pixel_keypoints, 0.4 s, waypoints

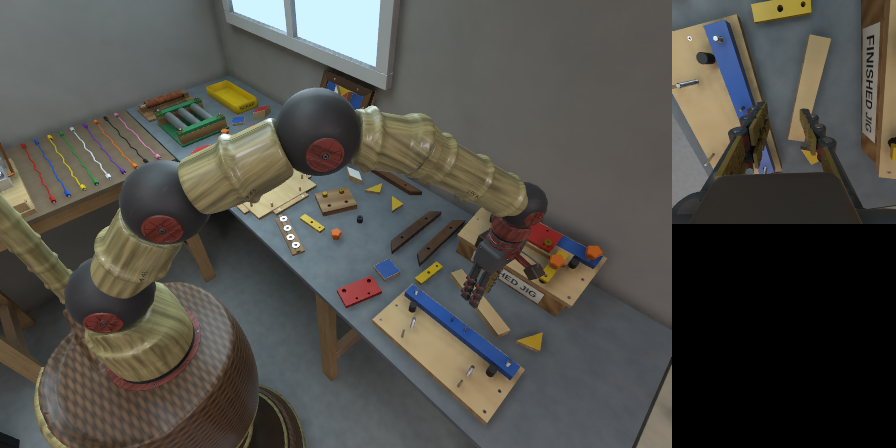R 341 159 843, 1 70 71, 84 -39 38, 45. Base. Camera 820, -1 -70 -71

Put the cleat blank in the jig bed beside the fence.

R661549556635600556656587546
